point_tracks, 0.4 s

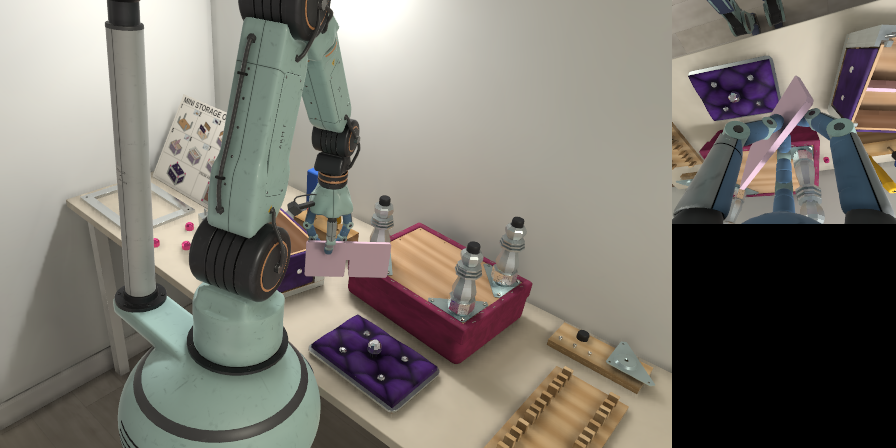R -17 47 1213, -7 86 50, -10 -51 86, 16, tips 0 -8 146, 16 10 147, -17 10 147. Base. Camera 903, 6 -86 -51
0: (330.6, 195.0, 1.152)
1: (327.8, 249.4, 1.198)
2: (326.4, 240.4, 1.228)
3: (0.000, -0.008, 0.146)
4: (0.016, 0.010, 0.147)
5: (-0.017, 0.010, 0.147)
base: (0.000, 0.000, 0.000)

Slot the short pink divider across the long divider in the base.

0: (290.8, 176.3, 1.214)
1: (289.9, 226.9, 1.266)
2: (288.0, 222.2, 1.283)
3: (0.000, 0.007, 0.137)
4: (0.013, -0.001, 0.143)
5: (-0.014, -0.002, 0.143)
